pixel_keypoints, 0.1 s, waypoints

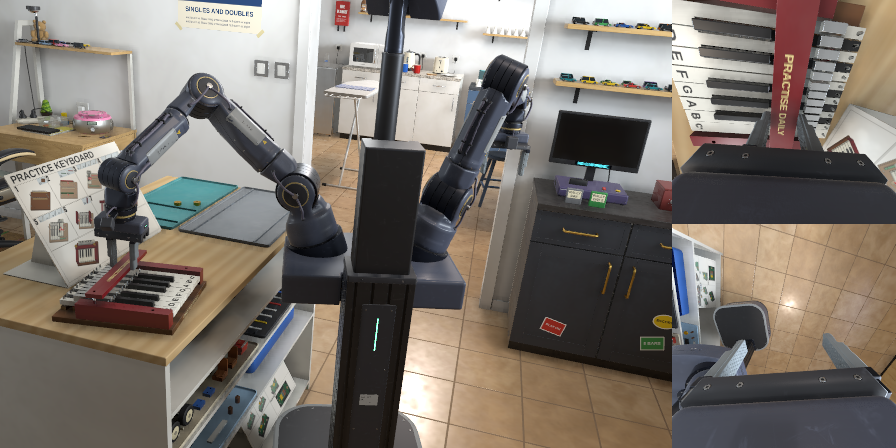R 514 -166 1776, -8 93 35, 100 5 8, 110. L -505 92 1365, -12 90 43, -99 -14 3, 37. Base. Camera 1544, 8 -93 -35

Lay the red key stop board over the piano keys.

R671362500 L286491501279556501298560501 B499500500
